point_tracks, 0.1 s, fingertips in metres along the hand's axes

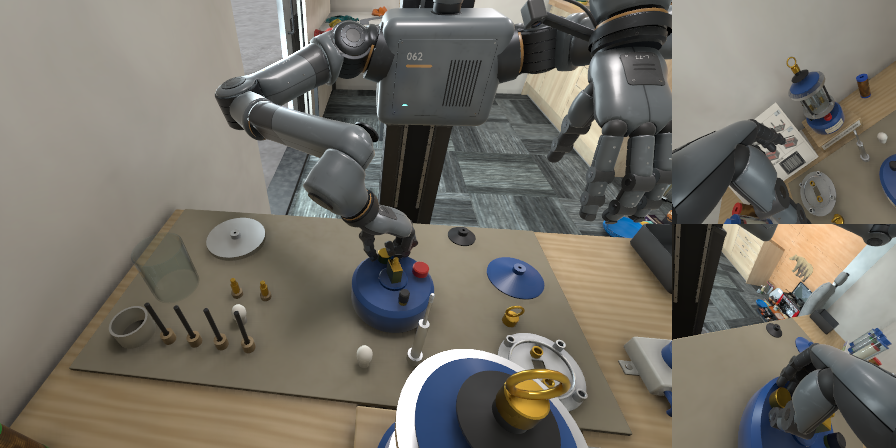R 96 56 648, 2 75 66, 97 -17 17, 29, tips 17 24 123, 26 69 124, 6 69 124, -13 40 66. L 286 -54 390, 2 75 66, 8 -66 75, 96, tips 17 13 122, 29 -106 123, 6 -107 125, -18 -107 121. Base. Camera 562, -2 -75 -66
0: (389.4, 202.8, 0.569)
1: (372.2, 253.6, 0.643)
2: (395.6, 248.9, 0.652)
3 thumb: (0.017, 0.024, 0.123)
4 index: (0.026, 0.069, 0.124)
5 middle: (0.006, 0.069, 0.124)
6 ring: (-0.013, 0.040, 0.066)
10: (635.8, 70.5, 0.311)
11: (555.8, 152.8, 0.434)
12: (601.7, 207.9, 0.347)
13 thumb: (0.017, 0.013, 0.122)
14 index: (0.029, -0.106, 0.123)
15 middle: (0.006, -0.107, 0.125)
16 ring: (-0.018, -0.107, 0.121)
base: (0.000, 0.000, 0.000)

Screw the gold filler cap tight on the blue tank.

0: (390.4, 202.7, 0.568)
1: (374.9, 256.2, 0.637)
2: (393.7, 246.1, 0.657)
4 index: (0.025, 0.069, 0.124)
6 ring: (-0.013, 0.040, 0.067)
10: (636.5, 70.7, 0.311)
11: (556.2, 152.9, 0.434)
12: (602.2, 208.1, 0.347)
